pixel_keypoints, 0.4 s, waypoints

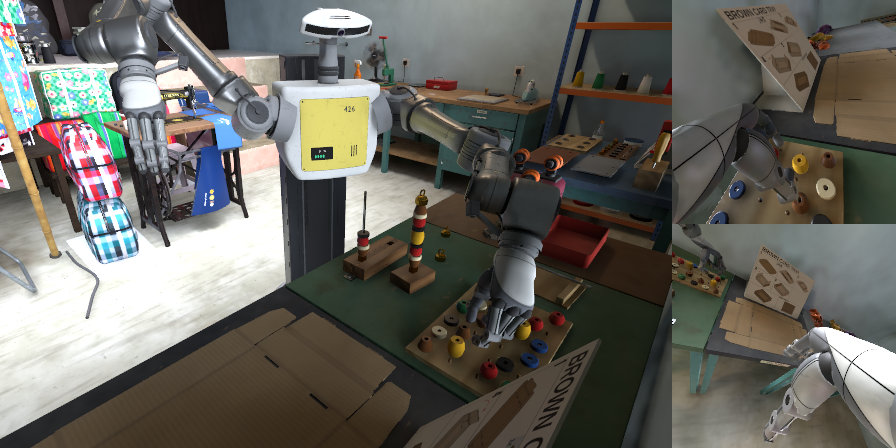R -341 -131 762, -1 89 45, 34 42 -84, 104, tips 9 -10 133, 25 112 135, 7 113 135, -11 113 131. L 225 176 648, -36 82 45, 11 -44 89, 23, tips 15 -23 123, 17 -77 124, 7 -47 80, -11 -43 71. Base. Camera 1305, 1 -90 -44

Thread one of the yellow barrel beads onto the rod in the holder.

R312303500326386500324413500 L659595527617659526623689521t500500500i499500500r500500500 B500500500
